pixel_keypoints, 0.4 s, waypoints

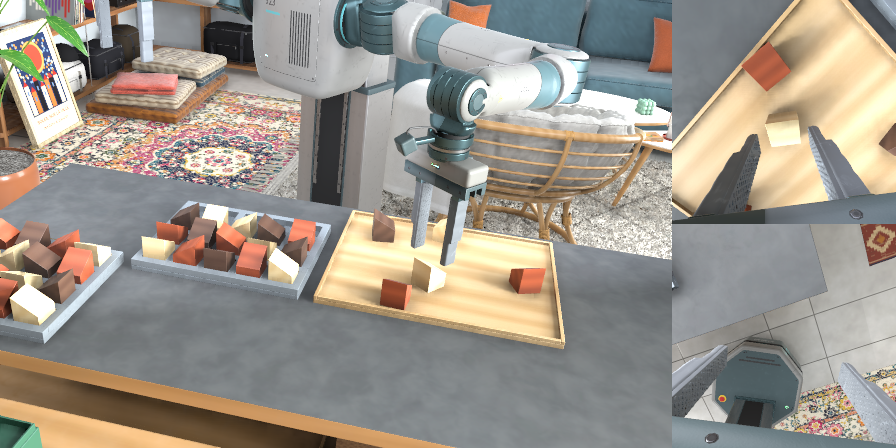R -433 -362 1391, -7 88 47, -77 -35 54, 128. L 158 40 1104, -7 88 47, -63 -40 67, 56. Base. Camera 620, 7 -88 -47

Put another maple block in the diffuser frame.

R286149500313249500270226500 L602468517576549516609580516 B500500500
